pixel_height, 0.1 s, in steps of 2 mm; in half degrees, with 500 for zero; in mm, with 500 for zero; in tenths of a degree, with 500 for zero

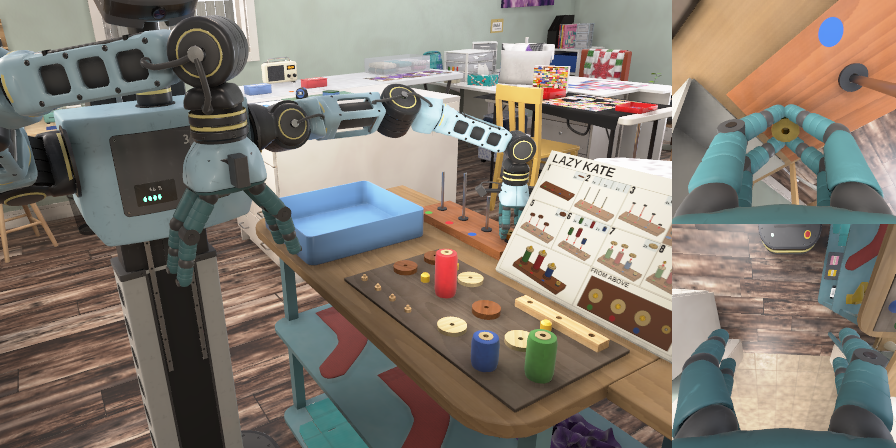R -128 254 557, 0 100 0, 85 0 53, 112, tips 19 -66 131, 19 66 131, -19 66 131, -19 -66 131. L 410 541 1228, 0 100 0, 17 0 99, 0, tips 19 7 130, 19 -6 130, -19 -5 129, -19 9 130. Base. Camera 1408, -2 37 93, 100 5 0

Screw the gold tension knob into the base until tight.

R234252577500500500500 L510232434499545499500t499498498i500505497m500504498r500494497 B500500500
